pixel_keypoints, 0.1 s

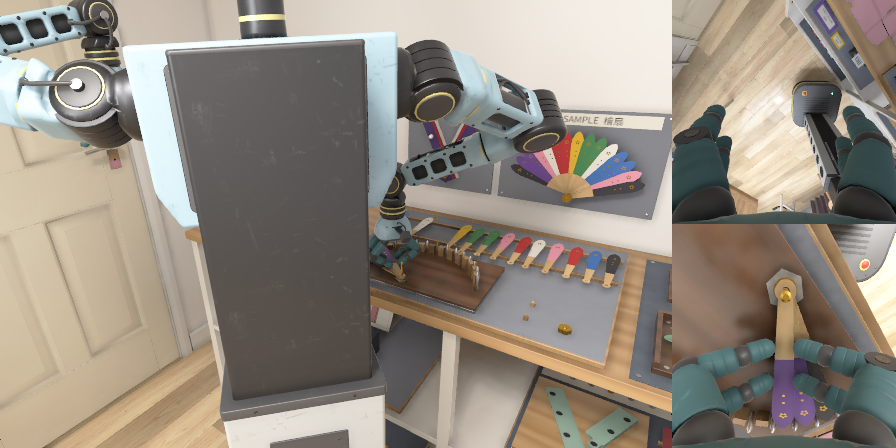R 139 102 1038, 5 92 39, -97 15 -21, 14, tips 19 -15 110, 19 15 109, -19 17 109, -19 -18 109. L -440 -181 874, 5 92 39, 99 -11 13, 112, tips 19 66 131, 19 -66 131, -19 -66 131, -19 66 131. Base. Camera 1322, -5 -92 -40

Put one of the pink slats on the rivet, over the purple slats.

R555494500563559501548563499t500497500i500503500m500502500r500499500 L272276500 B500500500
